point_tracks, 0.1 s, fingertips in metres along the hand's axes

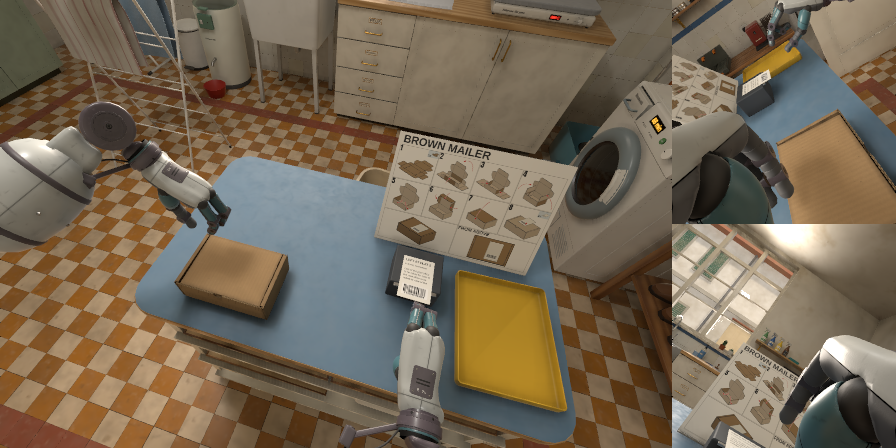R 150 192 602, 19 -21 96, 22 -94 -25, 18, tips 21 31 153, 23 84 154, 8 54 92. L -306 -1 706, -5 61 79, -98 -16 7, 30, tips 22 -33 153, 30 -83 154, 6 -83 155. Base. Camera 730, 5 -61 -79
0: (415.9, 361.0, 0.487)
1: (409.7, 330.1, 0.607)
2: (415.2, 313.3, 0.598)
3 thumb: (0.021, 0.031, 0.153)
4 index: (0.023, 0.084, 0.154)
5 middle: (0.008, 0.054, 0.092)
10: (182.6, 185.2, 0.611)
11: (190.2, 220.8, 0.707)
12: (211.1, 224.4, 0.704)
13 thumb: (0.022, -0.033, 0.153)
14 index: (0.030, -0.083, 0.154)
15 middle: (0.006, -0.083, 0.155)
base: (0.000, 0.000, 0.000)

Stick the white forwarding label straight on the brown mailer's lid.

0: (415.8, 360.7, 0.488)
1: (410.2, 329.4, 0.608)
2: (415.4, 313.5, 0.599)
4 index: (0.023, 0.083, 0.155)
5 middle: (0.009, 0.054, 0.093)
10: (182.4, 185.0, 0.611)
11: (190.0, 220.7, 0.708)
12: (210.8, 224.2, 0.704)
13 thumb: (0.022, -0.032, 0.153)
14 index: (0.030, -0.083, 0.155)
